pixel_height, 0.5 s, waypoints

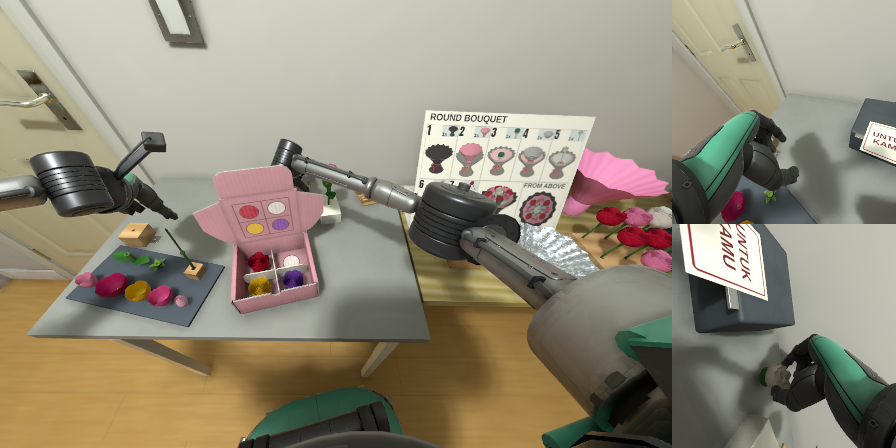R -88 440 546, 40 87 29, -59 0 81, 16, tips 15 25 124, 15 68 125, 6 43 69, -10 41 61, -22 40 55. L -361 353 349, 12 95 30, 78 10 -62, 27, tips 15 -18 124, 15 -76 125, 6 -43 74, -10 -41 66, -22 -39 59. Base. Camera 487, 3 75 66, 100 -4 0

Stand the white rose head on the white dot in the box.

R297159154485494500495t500503500i500497499m500500501r500500500l501499501 L163207135500500500501t500501500i500500500m500500499r500500500l501500499 B500500500
